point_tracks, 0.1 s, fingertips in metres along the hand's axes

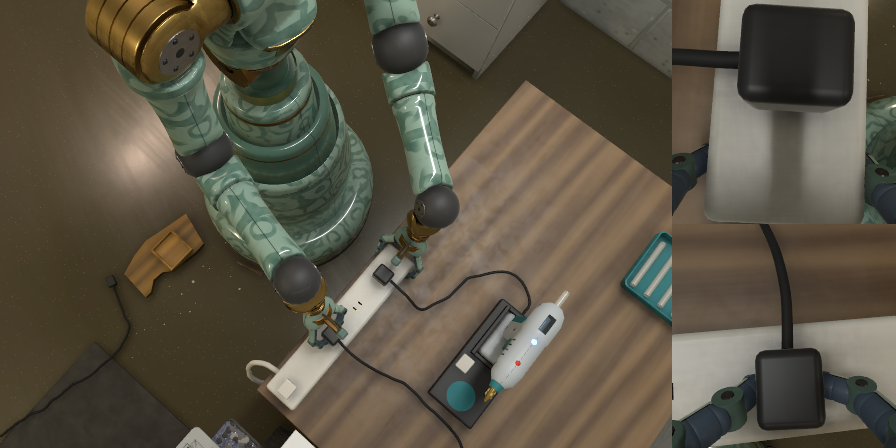R -5 179 893, 28 58 76, -68 68 -27, 19, tips 0 -13 94, 0 17 93. L 103 69 957, -28 55 79, -76 -63 17, 54, tips 0 34 96, 0 -32 96. Camera 964, 1 -26 -97
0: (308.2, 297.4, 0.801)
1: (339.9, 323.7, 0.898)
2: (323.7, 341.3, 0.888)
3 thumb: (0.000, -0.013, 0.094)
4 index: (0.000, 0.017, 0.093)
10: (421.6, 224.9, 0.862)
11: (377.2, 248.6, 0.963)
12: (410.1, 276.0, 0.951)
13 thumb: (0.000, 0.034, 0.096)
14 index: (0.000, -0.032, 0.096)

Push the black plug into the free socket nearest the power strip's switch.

0: (308.2, 298.0, 0.803)
1: (336.6, 327.4, 0.898)
2: (326.7, 338.2, 0.892)
3 thumb: (0.000, 0.019, 0.069)
4 index: (0.000, -0.026, 0.048)
10: (421.6, 225.1, 0.863)
11: (380.6, 251.4, 0.963)
12: (406.6, 273.1, 0.953)
13 thumb: (0.000, 0.012, 0.094)
14 index: (0.000, 0.001, 0.087)
